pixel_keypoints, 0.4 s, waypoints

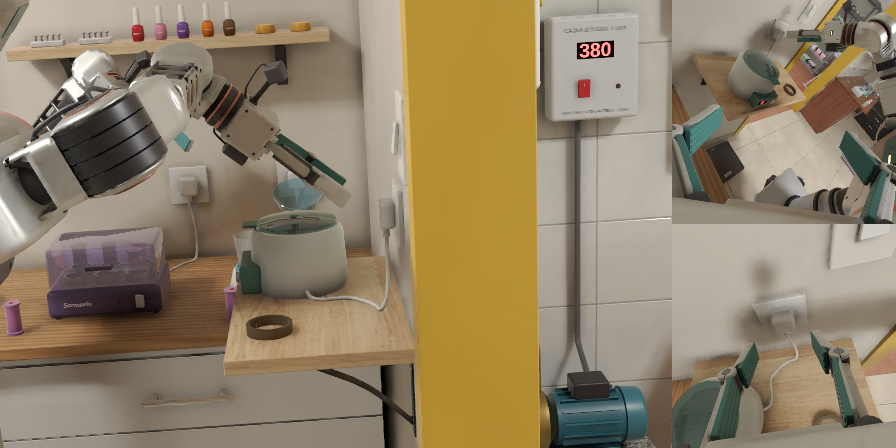R -2 -53 1492, 79 56 24, 9 28 -96, 71. L -320 -156 1850, 54 51 -66, -68 -19 -71, 144. Camera 527, -6 -96 -26

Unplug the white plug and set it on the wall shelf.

R444383506511443501515464501 L292323500281350500356384500
